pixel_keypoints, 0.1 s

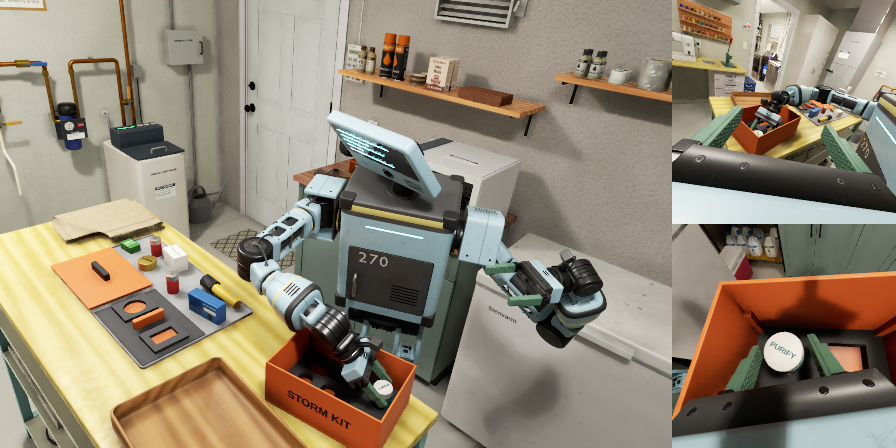R 115 401 1116, 61 77 19, -26 42 -87, 63. L 388 143 1090, -99 6 -14, -15 -50 85, 110. Base. Camera 1890, 9 -89 -45

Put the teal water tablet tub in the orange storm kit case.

R517693500549726503543768496 L710583500
